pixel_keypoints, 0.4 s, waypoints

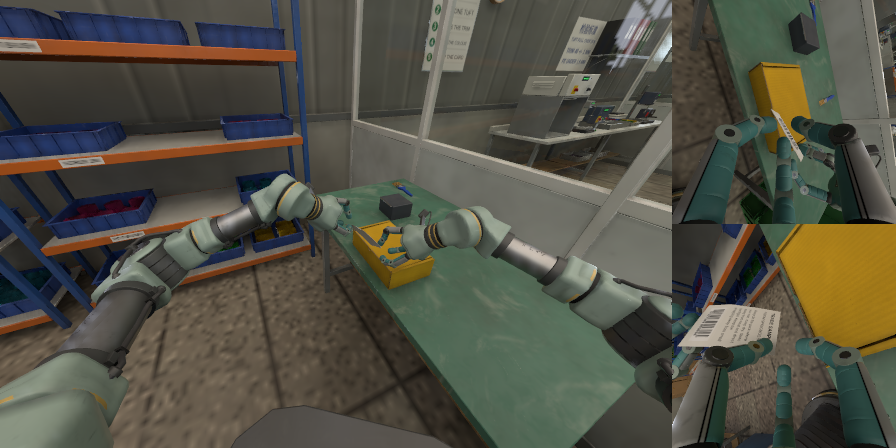R 145 76 649, -55 29 78, 50 87 2, 31, tips 0 -24 146, 20 12 147, -20 12 146. L 27 -7 652, 54 20 82, 41 -91 -5, 20, tips 0 18 147, 15 -9 146, -15 -9 146. Base. Camera 561, 0 -84 -54

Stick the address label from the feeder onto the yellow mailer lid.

R584523502544524501554551502t500500500i500500501m500500500 L485480502512484501505506502t500500500i500500500m500500501 B471433588
